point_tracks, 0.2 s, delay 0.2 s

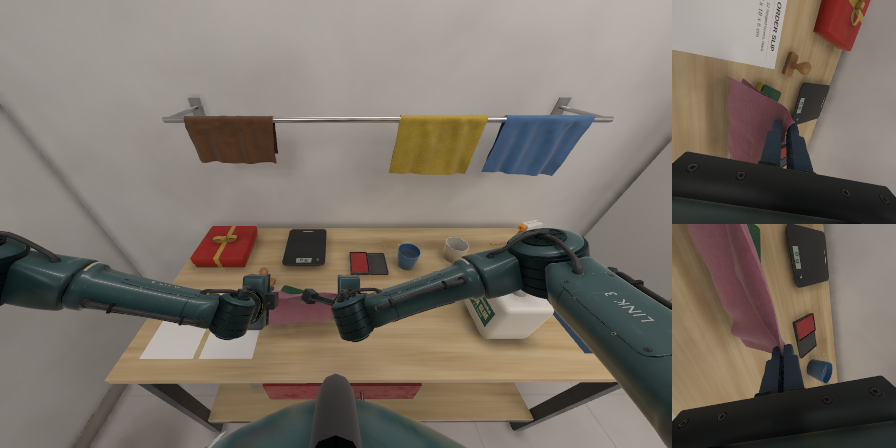R 26 182 585, -1 12 99, 0 -99 12, 3. L -176 180 588, 0 12 99, 0 -99 12, 8. Base. Head 0 38. Camera 1427, 0 -79 -62
0: (348.2, 303.3, 0.466)
1: (344.9, 297.0, 0.584)
2: (344.9, 288.1, 0.586)
10: (251.1, 302.0, 0.469)
11: (268.2, 286.2, 0.590)
12: (267.8, 297.3, 0.586)
base: (0.000, 0.000, 0.000)
head: (-0.001, 0.663)

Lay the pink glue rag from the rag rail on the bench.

0: (348.1, 317.2, 0.466)
1: (344.8, 308.4, 0.584)
2: (344.8, 299.0, 0.587)
10: (251.2, 316.2, 0.470)
11: (268.3, 297.9, 0.591)
12: (267.9, 308.4, 0.587)
